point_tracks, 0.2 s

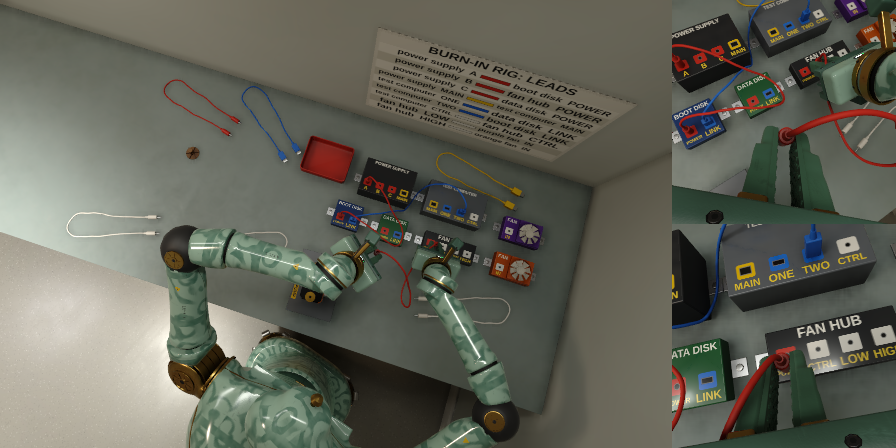R 267 61 1184, 18 -38 91, 95 31 -6, 11. L 87 69 1003, 48 -14 87, 52 84 -15, 11. Base. Camera 1272, 1 -19 -98
0: (435.1, 266.8, 1.076)
1: (428.3, 243.9, 1.185)
2: (439.4, 247.6, 1.183)
10: (349.4, 264.7, 0.899)
11: (376.7, 259.0, 1.001)
12: (369.3, 247.3, 1.005)
base: (0.000, 0.000, 0.000)

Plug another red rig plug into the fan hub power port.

0: (434.8, 266.9, 1.078)
1: (430.1, 244.7, 1.187)
2: (437.2, 247.0, 1.186)
10: (349.5, 264.6, 0.899)
11: (375.3, 256.8, 1.002)
12: (370.6, 249.4, 1.005)
